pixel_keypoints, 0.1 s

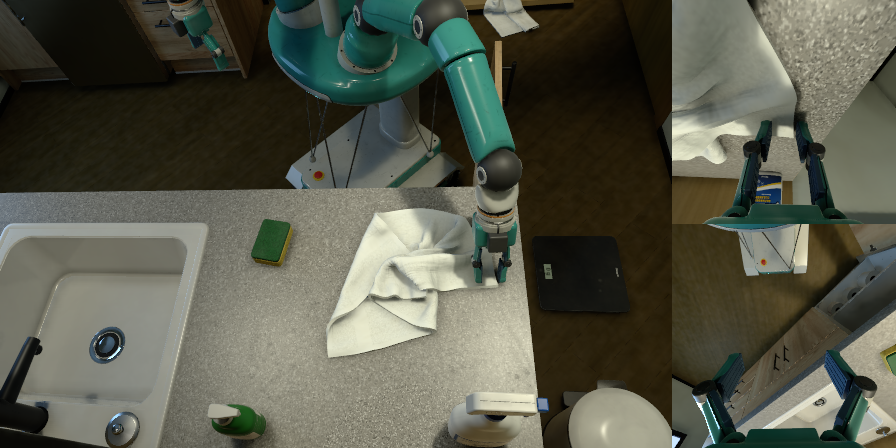R -281 -376 1121, 15 48 86, 64 62 -46, 96. L 300 96 972, 12 80 59, 99 -4 -14, 31. Camera 1821, -15 -48 -86

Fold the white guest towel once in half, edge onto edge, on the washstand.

R354182500 L656500501661572502642572500
